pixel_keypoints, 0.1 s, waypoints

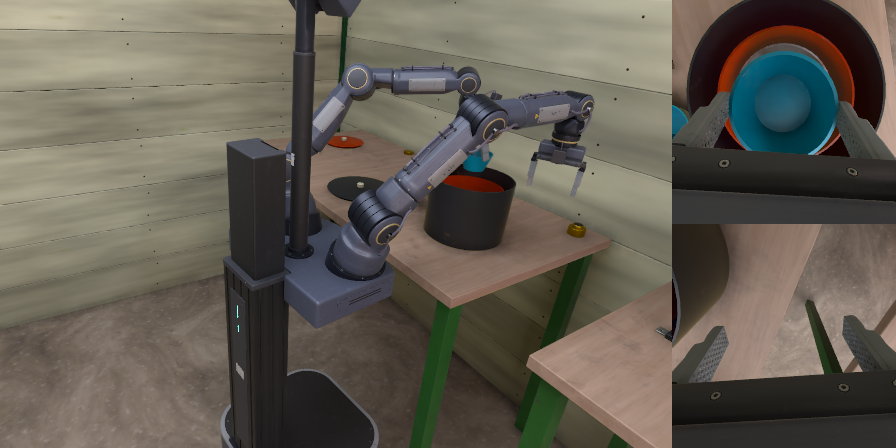R 603 -106 1285, -6 90 44, 85 28 -45, 105. L 437 -225 1425, 27 82 50, 23 45 -86, 95. Base. Camera 681, 6 -90 -44

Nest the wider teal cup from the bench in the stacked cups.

R724379501690434501737450500 L635338499649400501632385496 B500500500
